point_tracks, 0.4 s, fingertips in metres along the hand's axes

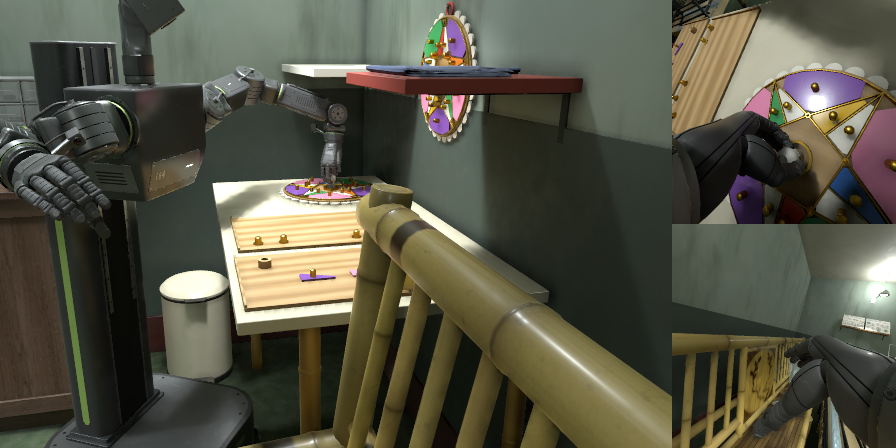R -264 -6 634, 69 72 1, 32 -30 -90, 81, tips 13 -10 103, 18 89 104, 3 90 105, -11 90 102, -24 88 86. L -19 -152 1843, 11 76 64, 26 -64 72, 20, tips 21 -24 104, 20 -55 105, 5 -58 105, -8 -34 48, -18 -34 44. Base. Camera 437, 1 -96 -29
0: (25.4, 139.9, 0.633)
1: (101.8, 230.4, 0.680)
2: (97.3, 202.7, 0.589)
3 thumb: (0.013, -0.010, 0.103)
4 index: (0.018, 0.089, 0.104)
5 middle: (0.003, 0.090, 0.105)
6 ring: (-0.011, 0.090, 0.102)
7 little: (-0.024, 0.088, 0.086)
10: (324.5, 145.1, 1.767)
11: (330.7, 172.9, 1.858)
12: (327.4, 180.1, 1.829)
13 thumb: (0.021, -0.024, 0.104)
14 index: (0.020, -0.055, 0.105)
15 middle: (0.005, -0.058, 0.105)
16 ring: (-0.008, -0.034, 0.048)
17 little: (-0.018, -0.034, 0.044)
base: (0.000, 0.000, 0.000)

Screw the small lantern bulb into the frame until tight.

0: (26.2, 140.1, 0.633)
1: (102.5, 230.6, 0.679)
2: (98.2, 203.1, 0.589)
10: (325.2, 144.9, 1.766)
11: (331.6, 172.3, 1.859)
12: (328.0, 180.3, 1.827)
13 thumb: (0.020, -0.021, 0.104)
14 index: (0.021, -0.059, 0.105)
15 middle: (0.004, -0.060, 0.105)
16 ring: (-0.008, -0.034, 0.049)
17 little: (-0.017, -0.033, 0.044)
base: (0.000, 0.000, -0.001)
